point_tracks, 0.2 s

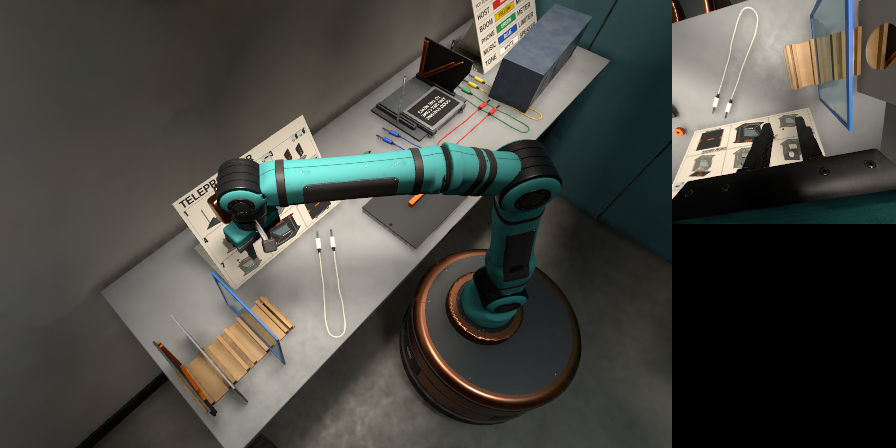R -174 54 938, -1 54 84, -69 61 -40, 32. Base. Camera 1058, 0 -54 -84
0: (249.5, 217.7, 0.837)
1: (266.7, 239.6, 0.948)
2: (249.3, 254.0, 0.927)
base: (0.000, 0.000, 0.000)

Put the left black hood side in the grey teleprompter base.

0: (226.3, 244.6, 0.807)
1: (246.7, 264.4, 0.918)
2: (228.2, 279.7, 0.897)
